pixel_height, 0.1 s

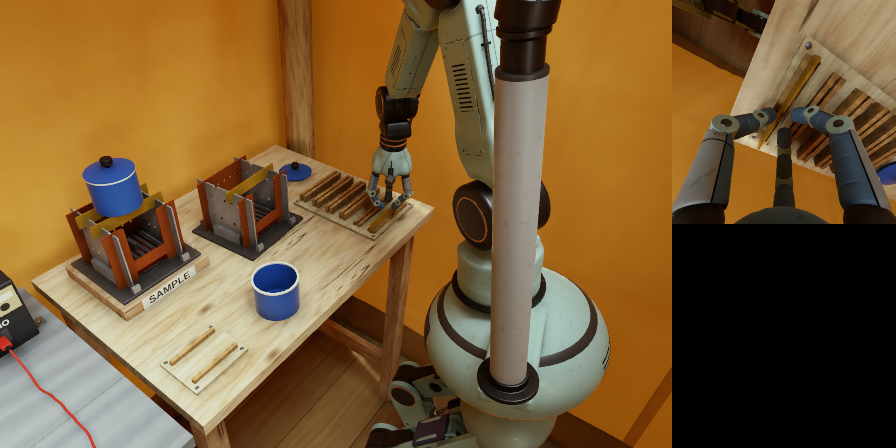R 126 682 990, 0 100 1, -80 -1 60, 20, tips 0 -18 146, 16 9 146, -15 9 146. Base. Camera 730, 0 60 80, 100 0 0

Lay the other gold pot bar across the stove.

R387201045500500500499t500500500i500500500m500500500 B500500500
